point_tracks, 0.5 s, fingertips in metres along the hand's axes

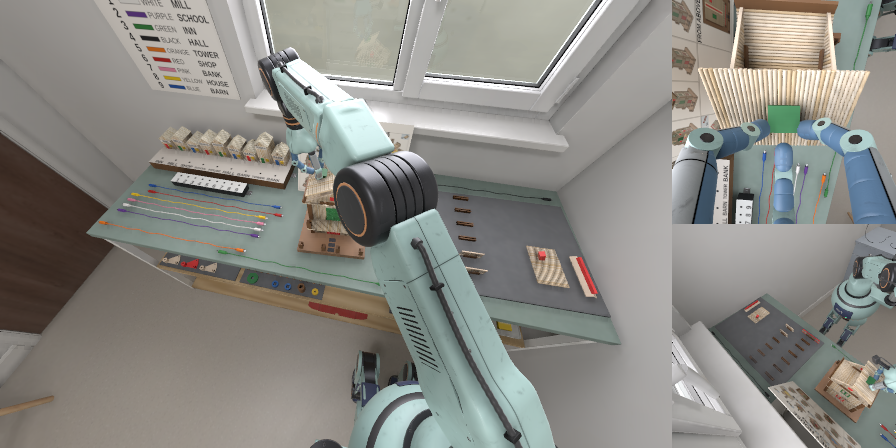R -60 -154 647, 18 56 81, -56 73 -39, 22, tips 0 -24 146, 19 12 146, -9 5 141. Base. Camera 1478, 0 -54 -84
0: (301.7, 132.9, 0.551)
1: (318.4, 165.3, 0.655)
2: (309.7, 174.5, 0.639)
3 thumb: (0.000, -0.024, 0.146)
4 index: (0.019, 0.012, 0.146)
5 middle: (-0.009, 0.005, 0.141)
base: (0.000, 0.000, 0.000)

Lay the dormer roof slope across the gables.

0: (300.5, 137.1, 0.562)
1: (316.1, 169.0, 0.666)
2: (309.2, 176.3, 0.653)
3 thumb: (-0.001, -0.019, 0.145)
4 index: (0.017, 0.006, 0.145)
5 middle: (-0.016, 0.009, 0.144)
